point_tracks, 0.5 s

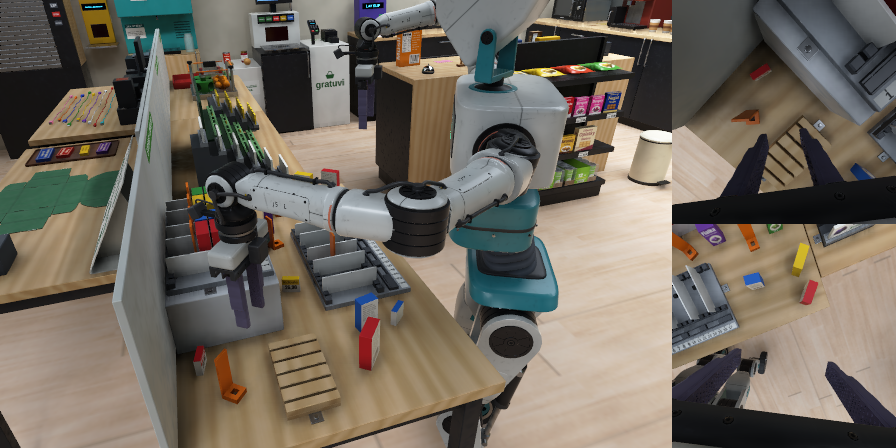R 95 -329 1441, 3 87 49, 22 -48 85, 128. L -159 162 862, 3 87 50, 32 -48 82, 48. Base. Camera 706, -3 -87 -49
0: (365.7, 78.0, 1.382)
1: (361.6, 124.6, 1.378)
2: (369.1, 111.0, 1.504)
10: (241.0, 256.2, 0.802)
11: (257.8, 298.5, 0.890)
12: (240.8, 321.6, 0.834)
base: (0.000, 0.000, 0.000)

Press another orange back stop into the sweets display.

0: (365.8, 78.0, 1.382)
1: (361.6, 124.5, 1.378)
2: (369.2, 111.0, 1.504)
10: (205.3, 288.3, 0.764)
11: (227.0, 330.4, 0.849)
12: (204.1, 355.6, 0.795)
